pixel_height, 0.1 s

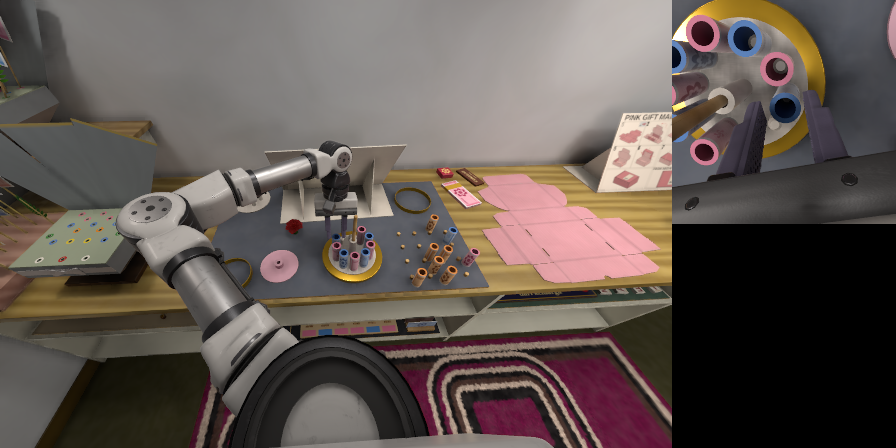R 1 505 418, 2 97 -26, -100 0 -6, 32. Base. Head -3 48. Camera 615, 0 74 67, 100 0 0

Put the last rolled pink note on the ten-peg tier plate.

R342225130500500500504 B500500500
